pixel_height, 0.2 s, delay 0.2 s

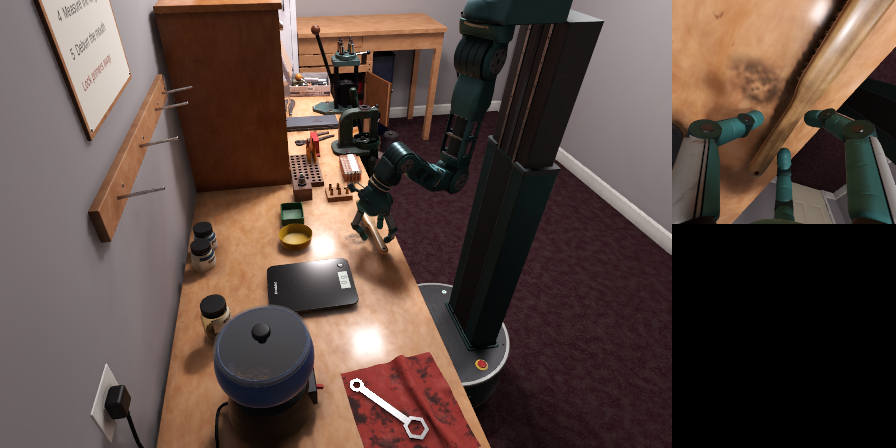R 120 758 951, 11 99 3, 97 -11 22, 55, tips 0 -36 152, 31 18 152, -31 18 152. Camera 796, 0 61 79, 100 0 0

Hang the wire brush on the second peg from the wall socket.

R376232037500500500490t500509500i494497500m506497500
